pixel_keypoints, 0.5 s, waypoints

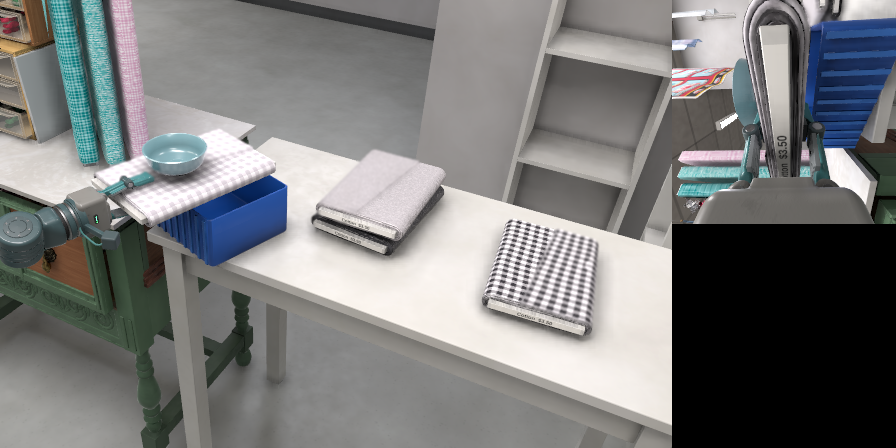R -348 -62 1131, 71 -39 59, -5 81 58, 34. Base. Camera 776, 6 -82 -57

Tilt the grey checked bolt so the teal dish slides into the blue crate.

R248486499309440507311453490 B499535500
